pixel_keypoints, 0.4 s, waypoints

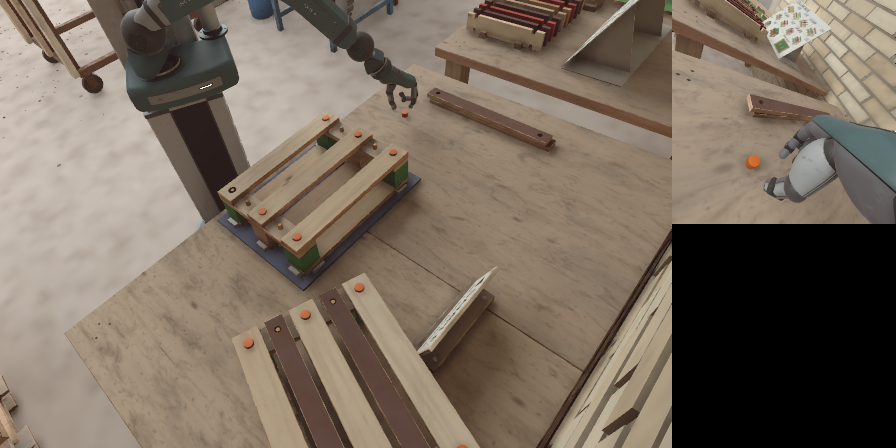R 202 -361 1330, 12 62 77, 99 -3 -12, 20, tips 15 22 125, 15 71 125, 6 44 74. Base. Camera 1738, -12 -62 -77

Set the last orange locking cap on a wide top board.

R568268519561320518577318517t500500500i500500500m500500500 B500500500
